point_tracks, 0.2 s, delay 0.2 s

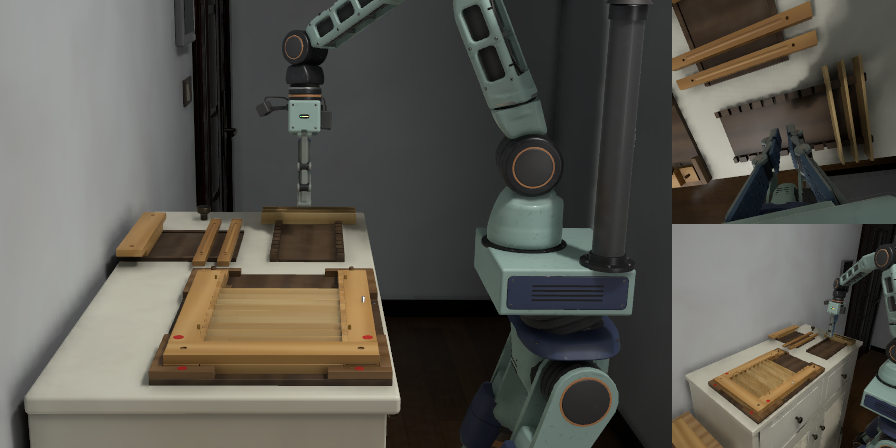R -61 -54 1823, -1 99 11, -2 -11 99, 13. Base. Camera 480, 1 -97 -25
0: (303.6, 132.4, 1.810)
1: (303.1, 195.7, 1.807)
2: (303.3, 194.3, 1.840)
base: (0.000, 0.000, 0.000)

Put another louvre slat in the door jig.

0: (307.7, 132.2, 1.873)
1: (307.2, 193.3, 1.885)
2: (307.4, 190.0, 1.917)
